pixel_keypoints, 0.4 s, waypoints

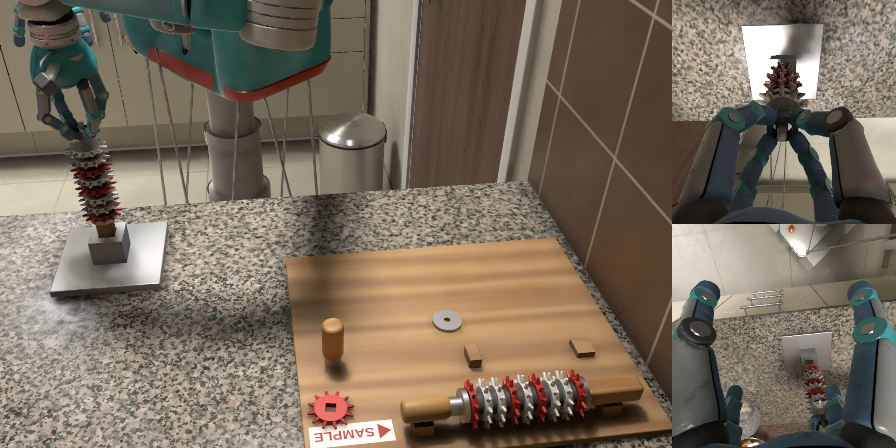R -431 -311 1089, 0 81 59, 71 41 -57, 126, tips 0 -73 123, 72 0 123, 0 72 123, -72 0 123. L -352 -133 947, 0 80 61, -63 47 -61, 21, tips 0 16 122, 18 0 123, 0 -18 123, -16 0 123. Base. Camera 1568, 0 -81 -59

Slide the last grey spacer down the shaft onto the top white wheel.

R210113500 L224235504238364508253354498t500488493i482501490m498519490r519501490 B501500500
